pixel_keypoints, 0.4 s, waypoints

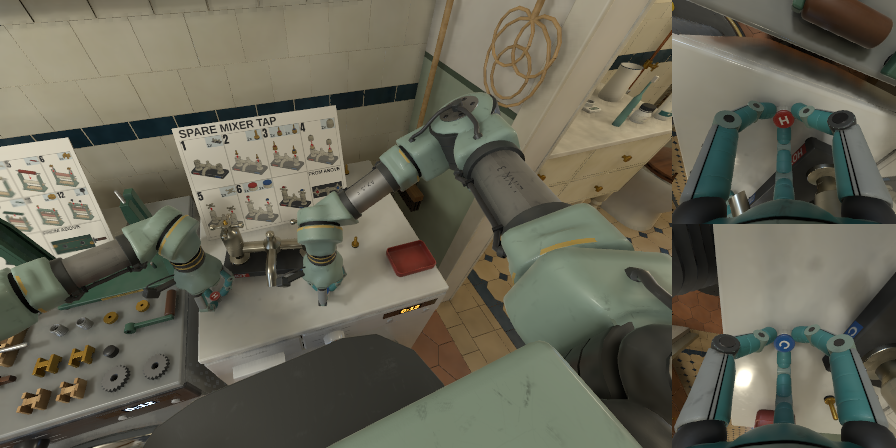R -28 160 681, 0 66 76, 2 -75 66, 21, tips 0 -18 146, 16 9 146, -16 9 146. L -288 170 670, 0 66 75, -91 -31 27, 21, tips 0 18 147, 16 -9 146, -16 -9 146. Base. Head -22 49. Camera 1483, 0 -66 -75

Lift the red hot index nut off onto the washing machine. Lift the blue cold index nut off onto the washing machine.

R486550482487611473488576494t500486500i511507500m489507500 L358559482367595488388608480t500514500i512493500m489493500 B500500500 E500500
